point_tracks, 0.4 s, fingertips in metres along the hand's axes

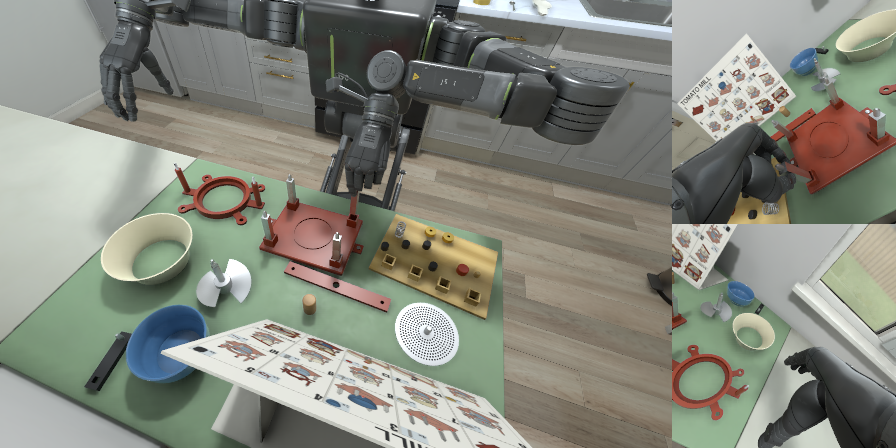R -397 -262 638, -4 64 76, -33 71 -62, 96, tips 15 -12 123, 21 106 124, 4 106 125, -13 107 122, -28 104 102. L 42 -76 638, -3 65 76, 34 -71 62, 3, tips 15 -32 124, 16 -56 125, 6 -45 62, -10 -42 56, -22 -42 51. Base. Camera 562, 3 -65 -76
0: (120.3, 37.7, 0.547)
1: (167.5, 88.6, 0.674)
2: (128.7, 113.8, 0.603)
3 thumb: (0.015, -0.012, 0.123)
4 index: (0.021, 0.106, 0.124)
5 middle: (0.004, 0.106, 0.125)
6 ring: (-0.013, 0.107, 0.122)
7 little: (-0.028, 0.104, 0.102)
10: (360.0, 139.0, 0.546)
11: (356.2, 184.1, 0.645)
12: (353.0, 191.0, 0.631)
13 thumb: (0.015, -0.032, 0.124)
14 index: (0.016, -0.056, 0.125)
15 middle: (0.006, -0.045, 0.062)
16 ring: (-0.010, -0.042, 0.056)
17 little: (-0.022, -0.042, 0.051)
base: (0.000, 0.000, 0.000)

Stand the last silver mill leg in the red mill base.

0: (120.0, 37.9, 0.547)
1: (167.3, 88.8, 0.675)
2: (128.4, 113.9, 0.603)
10: (359.3, 143.2, 0.548)
11: (355.5, 187.4, 0.647)
12: (353.0, 193.5, 0.634)
13 thumb: (0.016, -0.047, 0.119)
14 index: (0.018, -0.042, 0.120)
15 middle: (0.006, -0.044, 0.063)
16 ring: (-0.010, -0.042, 0.057)
17 little: (-0.021, -0.042, 0.051)
